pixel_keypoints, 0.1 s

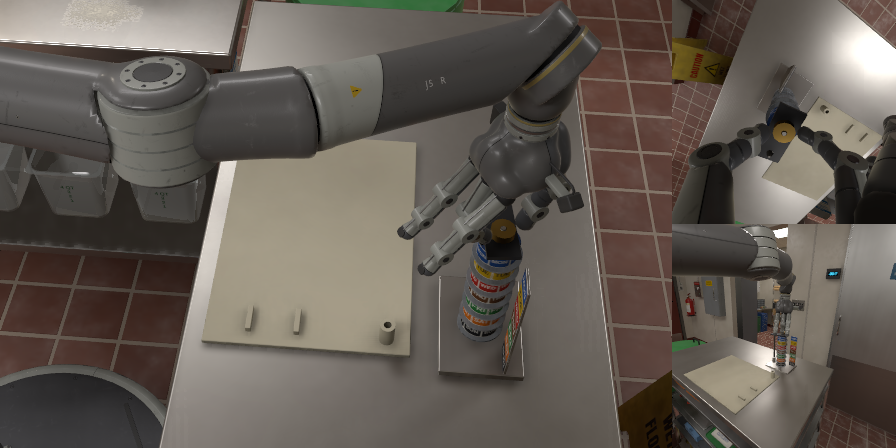R 212 -1 1145, -1 63 78, -92 30 -26, 36, tips 0 -31 176, 30 124 157, 0 29 178, -30 122 160. Base. Camera 1137, 1 -62 -78

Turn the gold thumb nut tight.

R682401500678481504654516496t500501500i500500500m500500500r500504496 B500500500
